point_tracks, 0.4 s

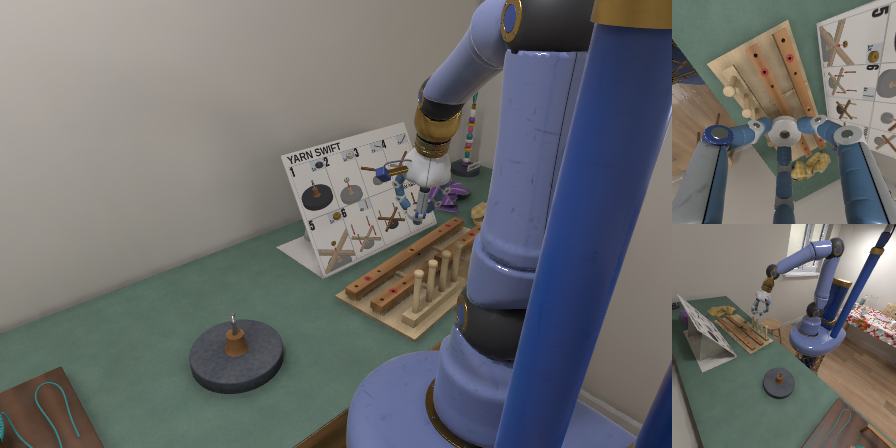R 161 -28 955, -3 70 71, 14 -70 70, 31, tips 0 -23 146, 21 13 146, -19 12 146. Base. Camera 1471, 1 -88 -47
0: (427.2, 160.5, 0.870)
1: (416.5, 217.9, 0.937)
2: (417.2, 200.0, 0.973)
3: (0.000, -0.023, 0.146)
4: (0.021, 0.013, 0.146)
5: (-0.019, 0.012, 0.146)
base: (0.000, 0.000, 0.000)

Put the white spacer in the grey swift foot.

0: (383.2, 169.5, 0.831)
1: (371.0, 226.9, 0.900)
2: (370.7, 213.7, 0.927)
3: (0.000, -0.007, 0.139)
4: (0.001, 0.000, 0.135)
5: (-0.001, 0.001, 0.137)
